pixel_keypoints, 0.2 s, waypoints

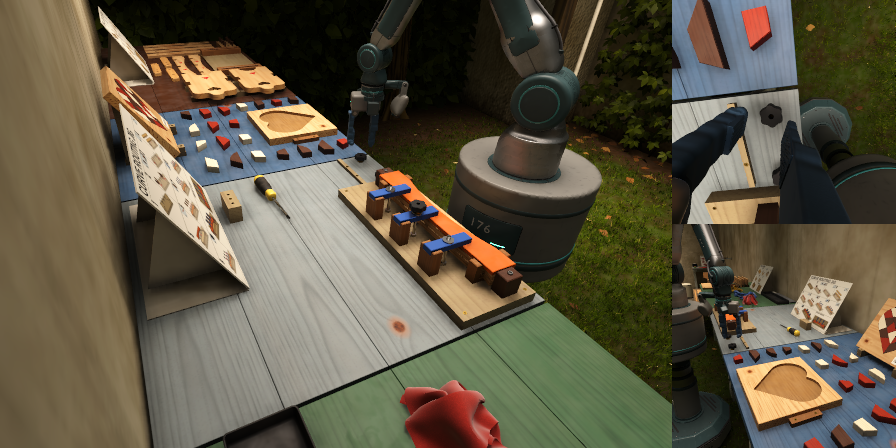R 100 -252 1283, -2 82 57, 100 -1 5, 46. Base. Camera 597, 3 -82 -58

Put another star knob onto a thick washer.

R534323505521380505541380506 B500500500
